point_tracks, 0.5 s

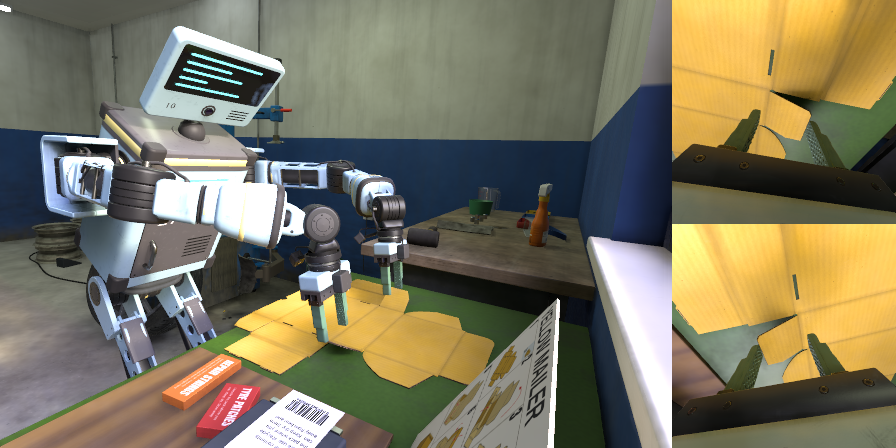R -6 202 707, 13 98 14, 52 -19 83, 64. L 150 167 953, 6 100 4, 54 -7 84, 64. Base. Camera 375, 5 -98 -18
0: (323.7, 266.9, 0.690)
1: (320.0, 335.5, 0.672)
2: (342.7, 317.3, 0.742)
10: (389.4, 240.9, 0.948)
11: (398.1, 282.9, 0.988)
12: (385.1, 289.6, 0.917)
base: (0.000, 0.000, 0.000)

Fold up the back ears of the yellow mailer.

0: (316.6, 283.0, 0.684)
1: (313.4, 351.3, 0.674)
2: (335.7, 330.8, 0.740)
10: (389.9, 250.0, 0.969)
11: (396.3, 291.6, 1.005)
12: (384.2, 297.4, 0.938)
